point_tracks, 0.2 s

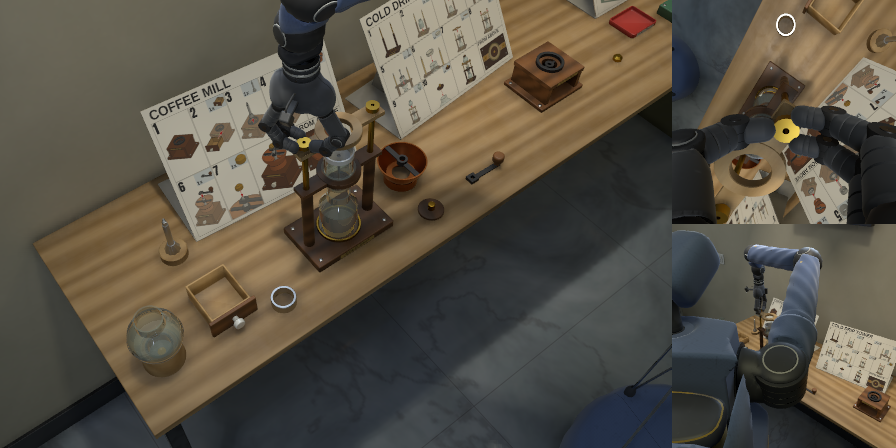R -55 -136 1297, 0 59 81, -93 -30 22, 13, tips 0 -19 158, 15 16 160, -15 16 160. Base. Camera 2059, 0 -59 -81
0: (301.9, 96.5, 1.200)
1: (312.7, 148.6, 1.293)
2: (295.8, 143.5, 1.300)
3: (0.000, -0.019, 0.158)
4: (0.015, 0.016, 0.160)
5: (-0.015, 0.016, 0.160)
base: (0.000, 0.000, 0.000)

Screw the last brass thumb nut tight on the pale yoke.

0: (301.7, 96.1, 1.198)
1: (308.7, 148.2, 1.291)
2: (299.6, 143.3, 1.298)
3: (0.000, -0.013, 0.155)
4: (0.015, 0.011, 0.157)
5: (-0.015, 0.010, 0.157)
